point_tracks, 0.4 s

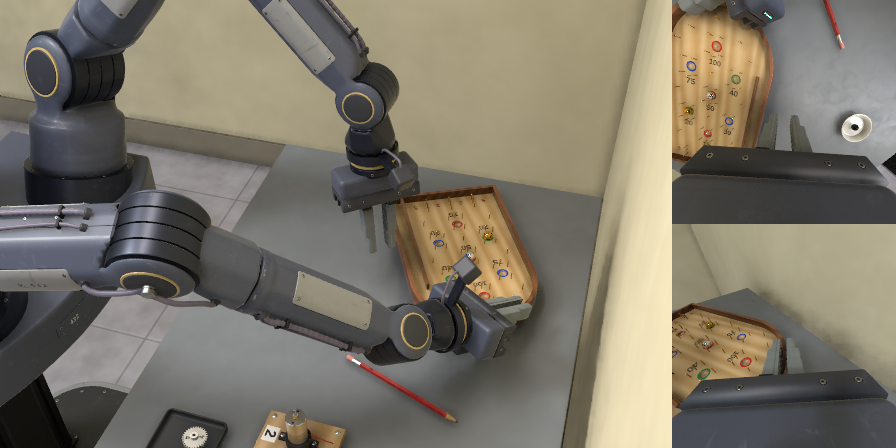R 245 114 1141, 79 -8 61, 57 49 -66, 7. L 63 23 1195, 10 84 54, -95 25 -21, 18. Camera 893, -4 -75 -66
0: (454.2, 320.6, 1.068)
1: (509.3, 301.5, 1.150)
2: (523.6, 312.7, 1.132)
10: (372.8, 165.2, 1.131)
11: (366.8, 242.5, 1.191)
12: (391.6, 235.8, 1.199)

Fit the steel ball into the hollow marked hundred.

0: (454.3, 320.9, 1.068)
1: (511.2, 303.0, 1.148)
2: (521.7, 311.3, 1.135)
10: (445.1, 158.2, 1.135)
11: (431.0, 231.4, 1.204)
12: (456.5, 227.3, 1.208)
